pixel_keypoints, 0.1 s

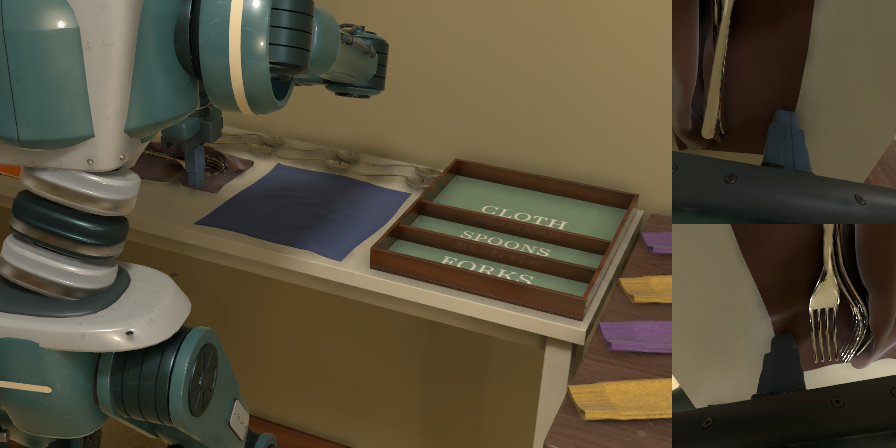R -227 -72 1650, 0 88 47, 43 -42 80, 0. L -365 -99 1698, -1 89 46, -43 42 -80, 0. Base. Camera 719, 1 -89 -46

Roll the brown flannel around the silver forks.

R349336492350444490359435493 L270316493272422491281413494 B500500500
